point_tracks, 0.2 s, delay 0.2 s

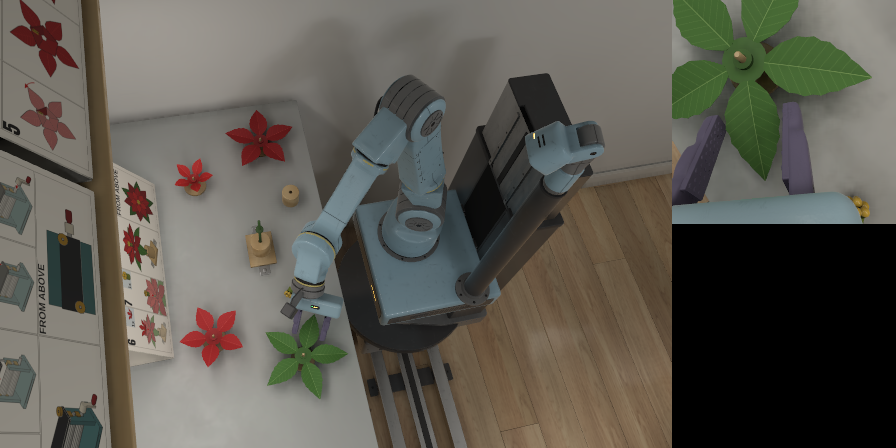R -79 219 1331, -21 91 36, -97 -24 3, 48. Camera 1337, 8 -43 -90
0: (308.9, 276.9, 1.287)
1: (313.2, 330.9, 1.330)
2: (282.0, 323.0, 1.332)

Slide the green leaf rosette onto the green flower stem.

0: (310.8, 277.5, 1.289)
1: (315.0, 331.5, 1.331)
2: (283.9, 323.7, 1.333)
